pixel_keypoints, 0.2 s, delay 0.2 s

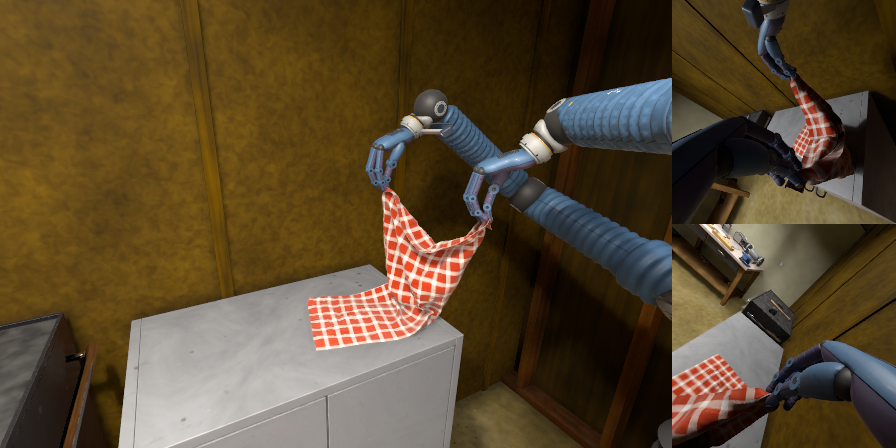R 126 -102 925, -15 95 28, -93 -4 -35, 0, tips 14 32 144, 23 44 143, 6 46 142, -10 41 138. L 323 -22 772, -12 93 36, 97 19 -17, 1, tips 14 -29 144, 24 -45 143, 5 -45 143, -10 -42 138. Camera 1455, -1 -94 -33

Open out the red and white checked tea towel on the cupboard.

R554367464548439464541438463t502515499i497491496m500496498r500500499 L661403500649485501643483499t501484499i498507497m500506497r500500500
